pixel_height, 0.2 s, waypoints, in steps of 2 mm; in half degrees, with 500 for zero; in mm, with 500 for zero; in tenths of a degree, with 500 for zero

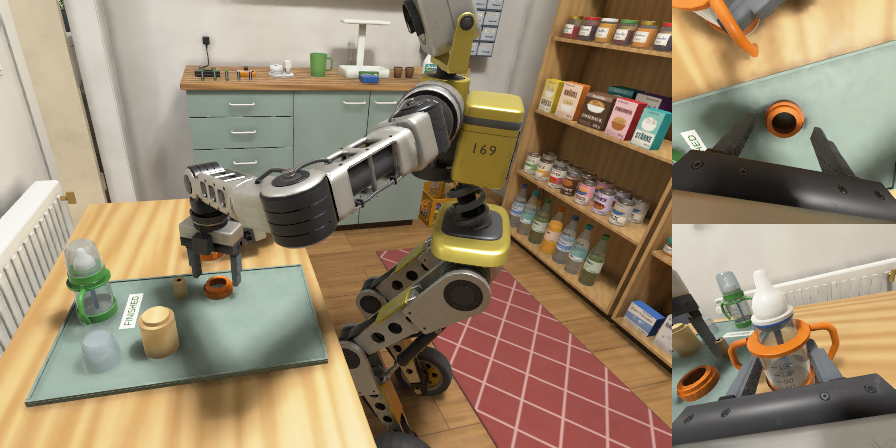R -270 507 818, -87 18 -47, -47 0 88, 59. L -216 509 675, 1 100 0, 97 -1 -25, 78. Base. Camera 1279, 3 49 87, 100 -6 0

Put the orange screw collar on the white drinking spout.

R208236386500500500483 L217284372500500500500 B500500500
